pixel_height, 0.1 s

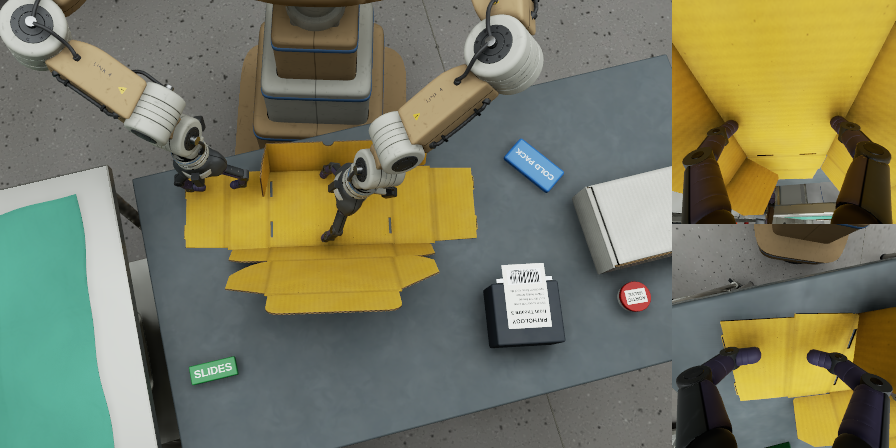R -225 1259 381, 15 98 -10, 99 -15 3, 48, tips 0 -32 130, 0 32 130. L -20 1262 348, -38 92 -1, 3 0 -100, 109, tips 0 63 146, 0 -63 146. Base. Camera 1280, 0 97 24, 100 0 0

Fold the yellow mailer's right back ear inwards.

R217191025500500500501t500500500i500500500 L325205008500500499485t500497501i500510503
